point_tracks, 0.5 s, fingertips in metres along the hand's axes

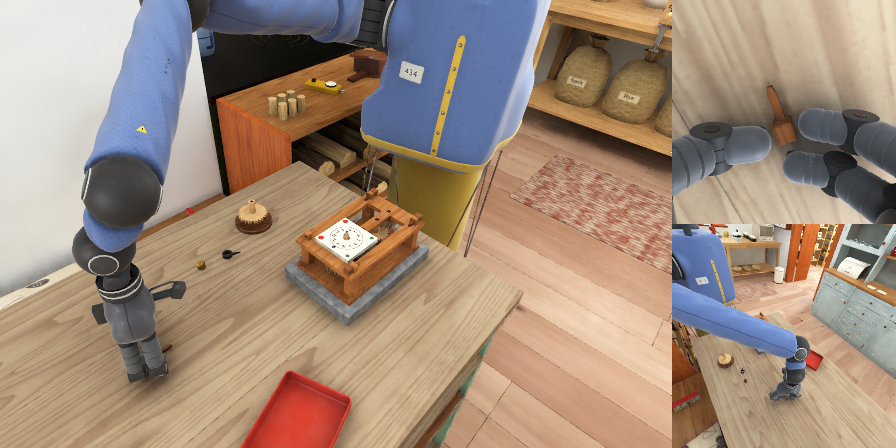R -325 231 755, -4 76 65, 39 61 -69, 12, tips 0 -20 159, 15 18 161, -15 10 158. Base. Camera 687, 4 -76 -65
0: (132.0, 312.2, 0.677)
1: (149.3, 347.4, 0.766)
2: (150.9, 362.4, 0.744)
3 thumb: (0.000, -0.020, 0.159)
4 index: (0.015, 0.018, 0.161)
5 middle: (-0.015, 0.010, 0.158)
base: (0.000, 0.000, 0.000)

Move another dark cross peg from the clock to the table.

0: (172.8, 276.1, 0.657)
1: (185.2, 314.2, 0.750)
2: (188.9, 333.6, 0.720)
3 thumb: (0.000, -0.023, 0.159)
4 index: (0.015, 0.023, 0.160)
5 middle: (-0.015, 0.021, 0.160)
